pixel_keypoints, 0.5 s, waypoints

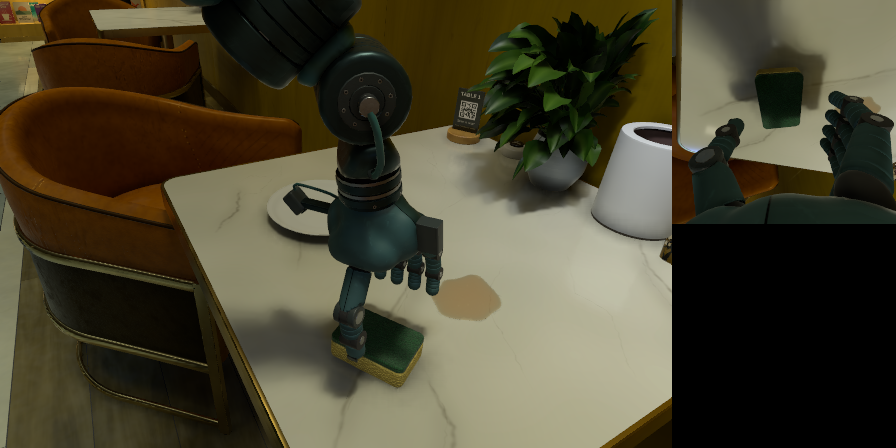R 52 92 506, 13 82 56, 54 -53 65, 100, tips 0 -60 144, 35 58 147, 12 58 147, -12 58 147, -35 58 147. Camera 1174, 2 -85 -53

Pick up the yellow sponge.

R532531543520699554558613522t500512500i500487500m500487500r500487500l500487500
